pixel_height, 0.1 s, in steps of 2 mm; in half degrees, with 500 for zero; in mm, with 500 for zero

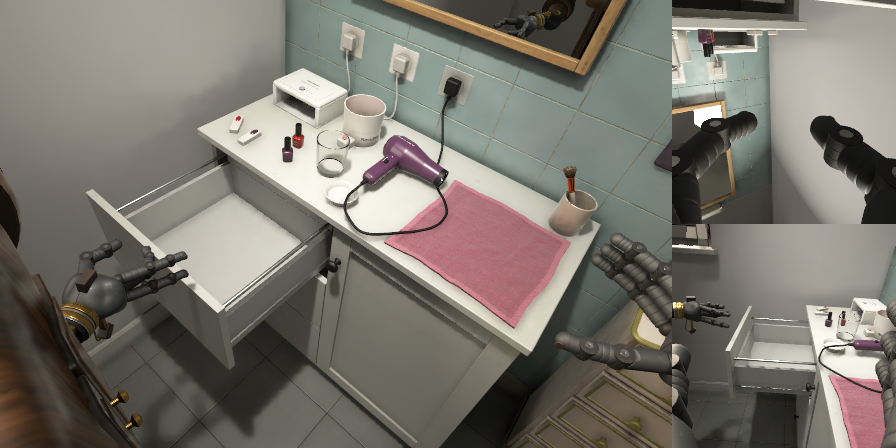R 334 378 277, -78 -1 62, 62 -14 78, 126, tips 0 -75 145, 23 74 147, 0 74 147, -23 74 147. L -317 609 490, 14 12 98, -99 -7 15, 36, tips 0 28 145, 23 -100 132, 0 -26 147, -23 -100 132. Camera 1503, 7 72 69, 100 -9 0

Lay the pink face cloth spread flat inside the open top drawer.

R594294562i500500500m500500500r500500500 L156233456488492483500t500500500i500498497m500500500r500498497
